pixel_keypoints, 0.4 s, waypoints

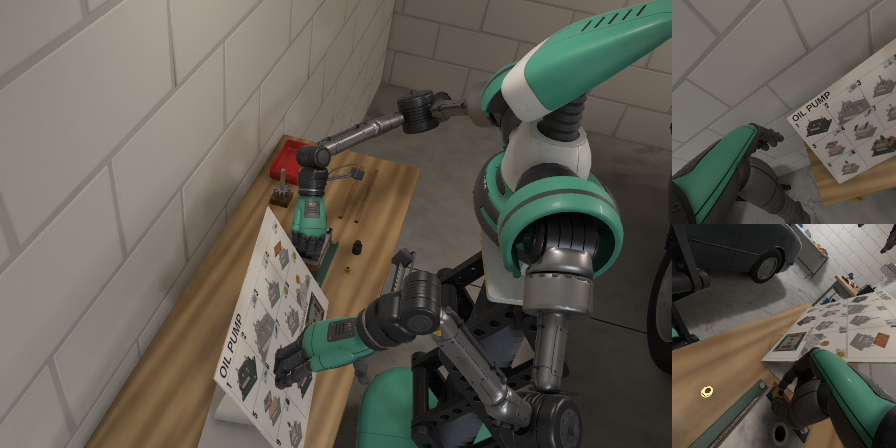R -51 66 1485, -10 73 67, 5 68 -73, 5, tips 15 32 124, 16 60 124, 7 44 68, -10 42 61, -22 41 55. L -17 216 943, -11 74 67, 99 14 0, 96, tips 15 12 123, 21 -106 124, 4 -106 125, -13 -107 122, -28 -104 102. Base. Camera 1132, 11 -74 -67

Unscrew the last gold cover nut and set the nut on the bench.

R483482500481538497475543503t500504499i499501501m499499503r500499503l501499502 L497640500527726500449710500 B500500500
